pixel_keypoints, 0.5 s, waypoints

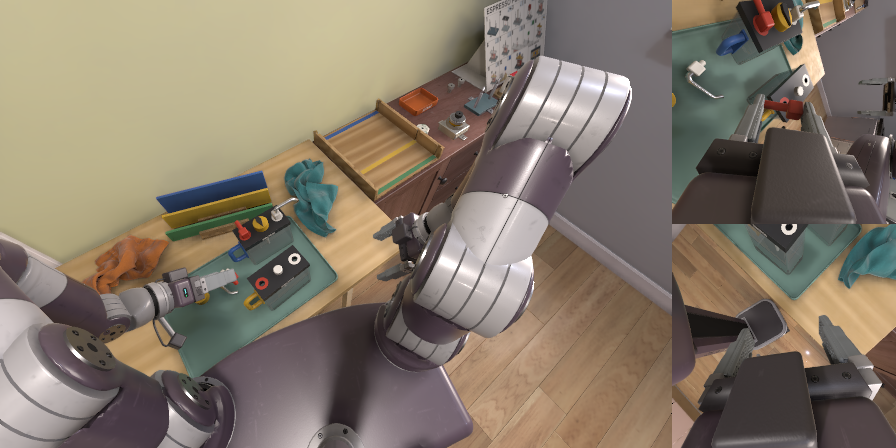R 109 74 682, -57 44 69, -1 -85 53, 94. L -261 123 669, 57 -16 81, 78 -21 -59, 53. Base. Camera 1750, 0 -53 -85

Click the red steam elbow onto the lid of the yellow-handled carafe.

R585514500548580500543514500 L351604536410582527394565513 B500500500
